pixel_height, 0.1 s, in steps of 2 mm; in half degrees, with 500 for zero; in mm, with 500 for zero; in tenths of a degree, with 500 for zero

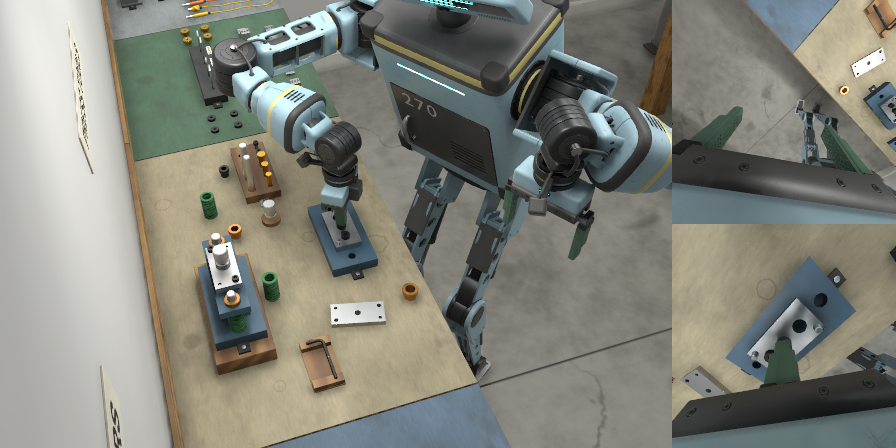R -32 1113 1092, -1 100 0, 30 0 95, 0. L 297 855 796, 0 100 0, -74 0 68, 110. Base. Camera 2060, -3 72 70, 100 4 0

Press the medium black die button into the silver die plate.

R340223465500500500501 L540232602 B500500500
